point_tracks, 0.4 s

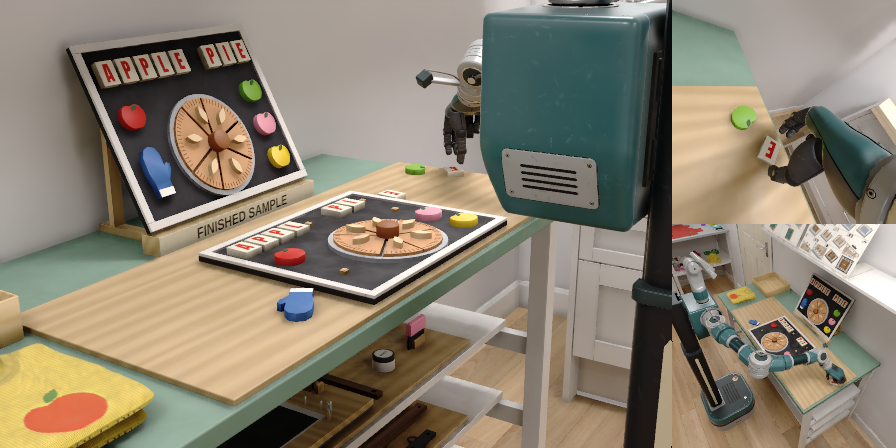R 245 -145 1827, 1 94 33, -10 -33 94, 54, tips 15 12 125, 23 81 126, 6 82 126, -10 40 66, -22 39 59. Base. Camera 480, -2 -95 -30
0: (457.3, 93.0, 1.787)
1: (459.6, 156.2, 1.792)
2: (451.5, 146.9, 1.862)
3: (0.015, 0.012, 0.125)
4: (0.023, 0.081, 0.126)
5: (0.006, 0.082, 0.126)
6: (-0.010, 0.040, 0.066)
7: (-0.022, 0.039, 0.059)
base: (0.000, 0.000, 0.000)

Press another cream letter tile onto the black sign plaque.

0: (454.9, 102.1, 1.796)
1: (457.2, 164.9, 1.802)
2: (449.3, 155.4, 1.871)
7: (-0.021, 0.039, 0.059)
